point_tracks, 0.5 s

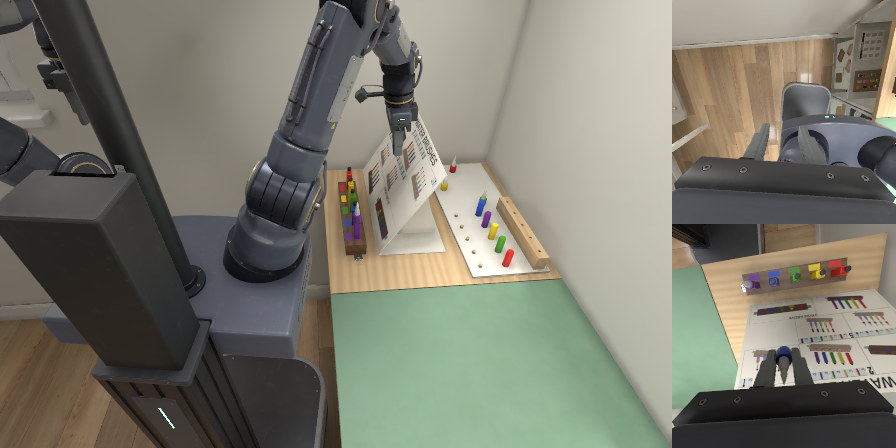R 157 -195 1002, 9 74 66, -1 -67 75, 21. L -515 -226 842, 2 75 66, 100 4 -8, 40. Base. Camera 806, -2 -74 -67
0: (397.3, 102.1, 0.922)
1: (397.4, 150.9, 0.986)
2: (395.4, 142.5, 1.017)
10: (68.1, 60.3, 0.762)
11: (108.0, 117.9, 0.839)
12: (81.3, 117.3, 0.844)
base: (0.000, 0.000, 0.000)

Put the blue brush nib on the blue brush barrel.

0: (359.3, 144.6, 0.980)
1: (362.8, 185.8, 1.053)
2: (354.6, 180.8, 1.070)
10: (68.0, 60.4, 0.762)
11: (108.0, 117.9, 0.839)
12: (81.3, 117.3, 0.844)
